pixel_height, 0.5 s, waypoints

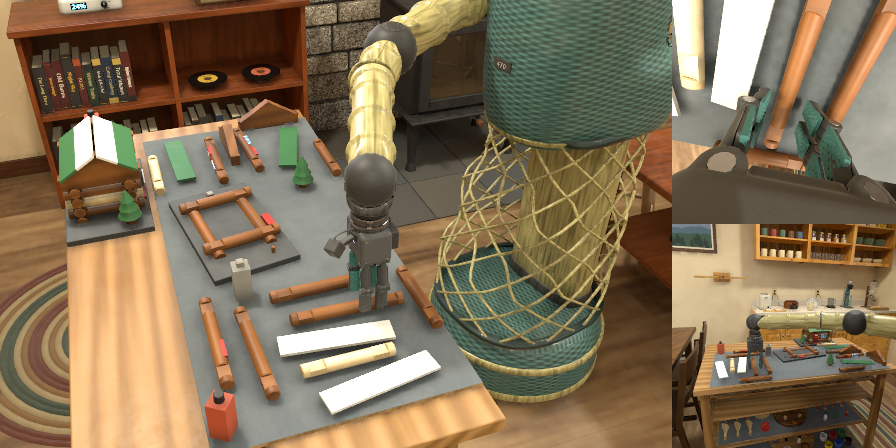R 51 799 934, 0 100 0, -30 0 96, 44. Base. Camera 851, 0 57 82, 100 1 0

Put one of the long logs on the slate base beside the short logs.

R367299029500500500472
